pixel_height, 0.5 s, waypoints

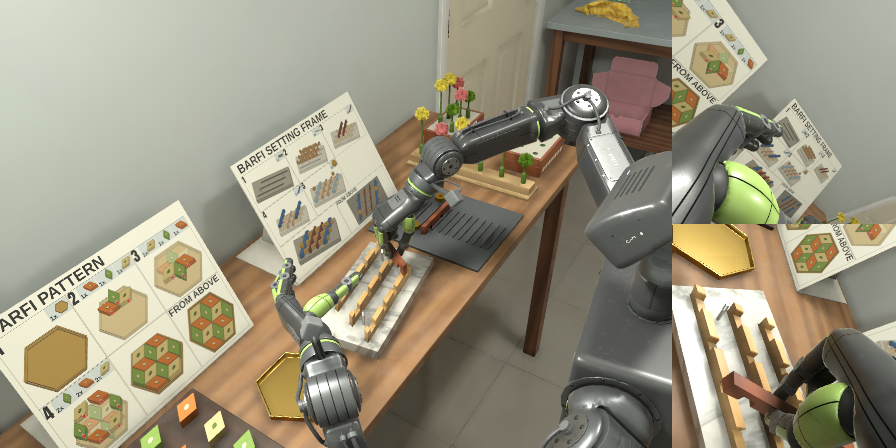R 66 819 1011, 0 100 2, -96 0 -27, 0, tips 15 36 124, 16 56 125, 7 45 63, -10 42 56, -22 42 50. L -66 639 748, 41 -11 91, 91 -9 -41, 96, tips 15 12 123, 21 -106 124, 4 -106 125, -13 -107 122, -28 -104 102. Base. Camera 932, -4 59 81, 100 7 0

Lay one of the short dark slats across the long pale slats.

R374278100503467502500t501513496i502488495r500500500l501499501 L319272292500500500500 B500501500
